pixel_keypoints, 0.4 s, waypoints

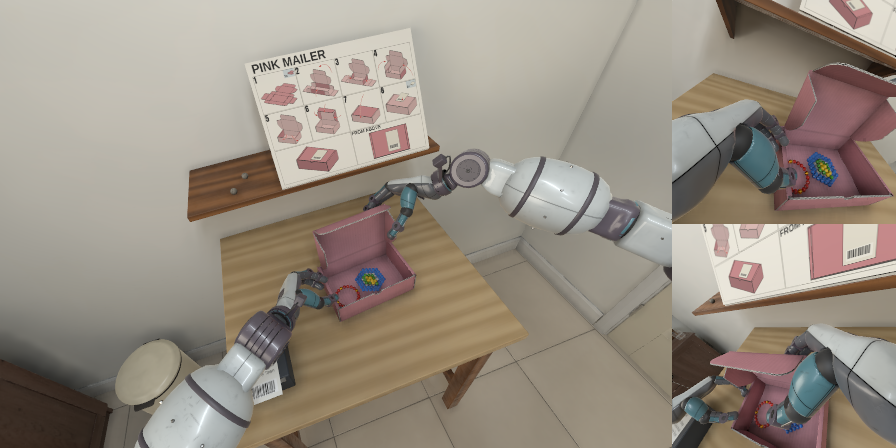R 117 -3 794, -54 83 14, -47 -44 77, 86, tips 21 5 153, 30 112 155, 6 112 154. L -26 175 799, 73 15 66, 51 53 -68, 42, tips 23 -28 153, 31 -90 154, 6 -90 154. Base. Camera 1551, -11 -69 -71

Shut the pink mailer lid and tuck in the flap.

R553440429549523459525491472t500497500i500501500m500502500 L452598507496612501484587509t498502500i499500500m500501500 B500500500
